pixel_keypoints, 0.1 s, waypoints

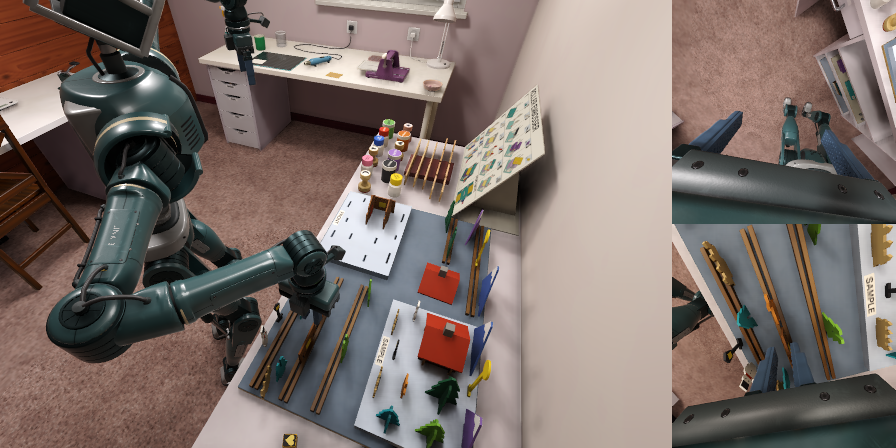R -52 195 696, 0 70 71, 89 33 -32, 19. L -282 -477 1037, 0 71 71, 41 65 -64, 110. Base. Camera 1601, 0 -71 -71

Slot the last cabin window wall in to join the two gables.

R465613495461653494478662497 L403212500 B500500500
